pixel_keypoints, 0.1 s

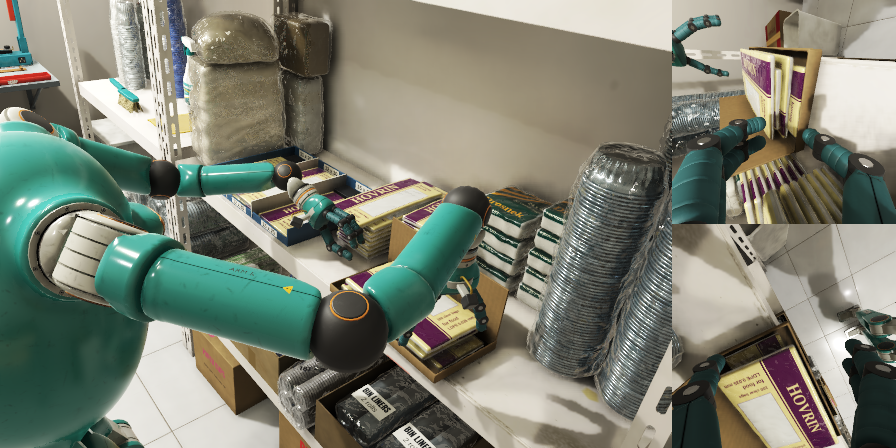R 182 180 924, -5 86 51, -97 7 -22, 126, tips 0 -75 145, 12 74 146, -12 74 146. L 35 53 1217, 64 71 -27, -31 57 76, 40, tips 0 29 145, 12 -28 147, -12 -28 146. Base. Camera 1564, 5 -87 -50

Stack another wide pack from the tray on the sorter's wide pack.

R615570500i500500501m500500500 L481477500510545503520521499t500500500i500500500m500499500 B500500500
